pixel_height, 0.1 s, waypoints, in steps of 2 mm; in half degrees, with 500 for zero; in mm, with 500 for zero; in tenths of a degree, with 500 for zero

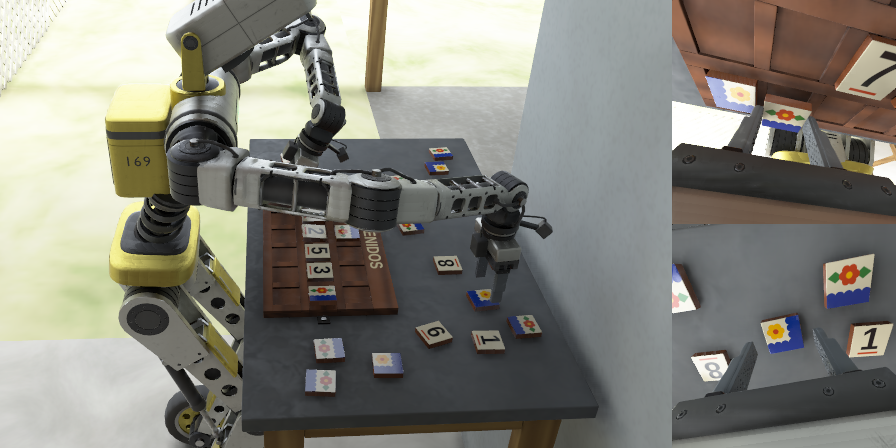R 331 871 1133, 0 100 0, 21 0 -98, 70. L -86 868 1459, -46 89 -4, 8 0 -100, 50. Base. Camera 1740, 2 55 84, 100 -4 0

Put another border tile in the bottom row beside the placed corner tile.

R488286430500499500500 L283190434501501500491 B501500500
